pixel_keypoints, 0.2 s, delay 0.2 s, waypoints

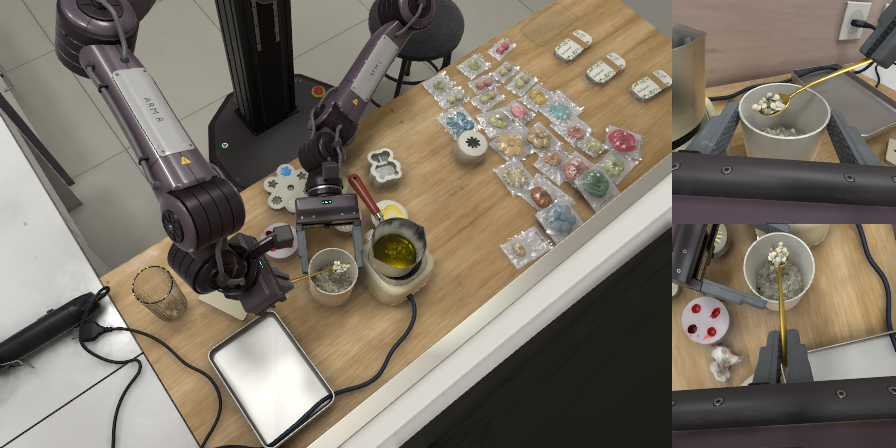R -85 94 836, 39 24 89, 47 78 -41, 6. L -7 70 915, 10 96 -25, -99 8 -8, 84. Camera 937, 4 -42 -90

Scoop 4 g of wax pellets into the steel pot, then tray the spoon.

R399569488441577487446593489 L489461499467562500522554500
